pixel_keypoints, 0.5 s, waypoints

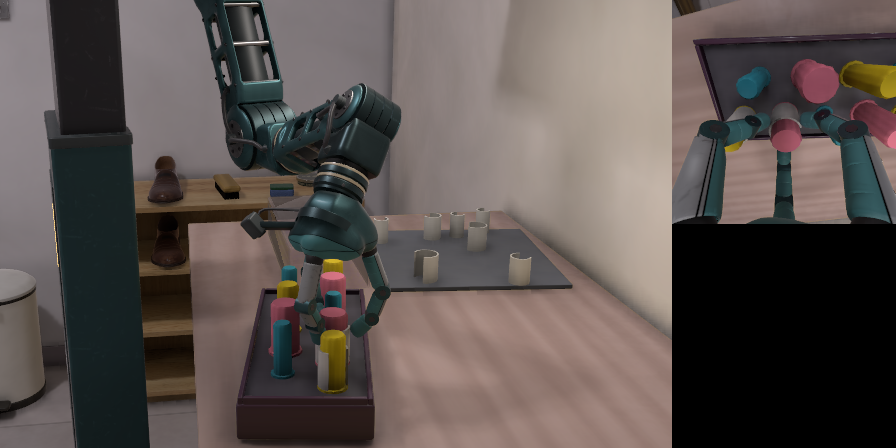R -3 117 1005, -1 95 30, 52 -25 81, 41, tips 0 -28 152, 26 15 152, -24 14 152. Base. Camera 1279, 1 -96 -29

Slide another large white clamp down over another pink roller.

R519426550504581542530553554t500492500i505503500m493504500 B500500500
